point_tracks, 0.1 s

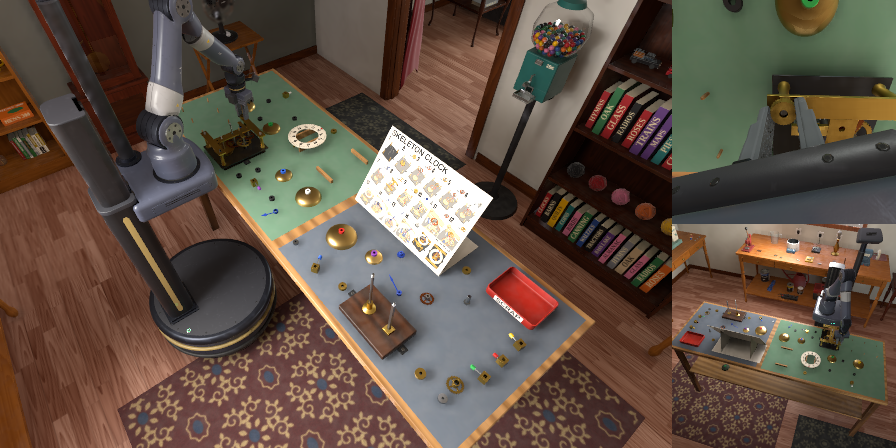R -383 -449 1678, 0 64 77, 82 43 -37, 25. Base. Camera 1099, -1 -64 -77
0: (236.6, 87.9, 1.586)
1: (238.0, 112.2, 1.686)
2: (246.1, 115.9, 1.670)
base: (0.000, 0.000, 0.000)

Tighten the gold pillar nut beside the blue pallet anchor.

0: (236.9, 87.6, 1.586)
1: (240.7, 111.4, 1.688)
2: (243.7, 116.0, 1.668)
